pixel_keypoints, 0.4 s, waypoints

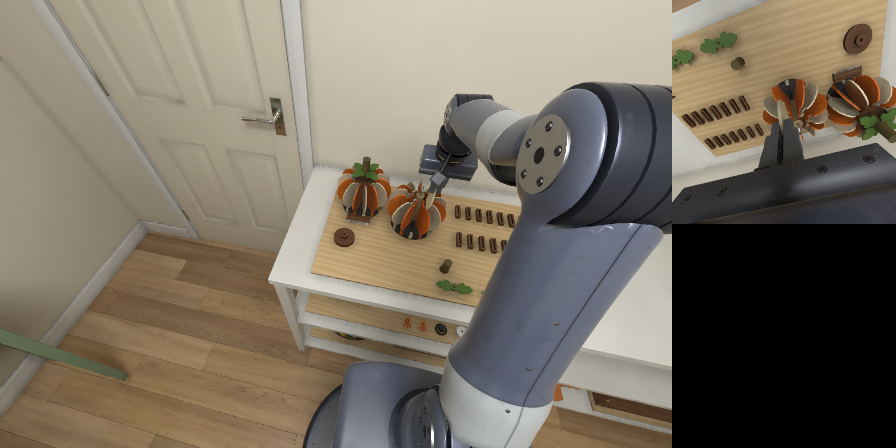R 246 -89 702, 5 46 89, -97 -19 15, 3. Base. Camera 1588, 0 -62 -79

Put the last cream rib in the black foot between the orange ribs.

R595433633587472615580471613 B500500500
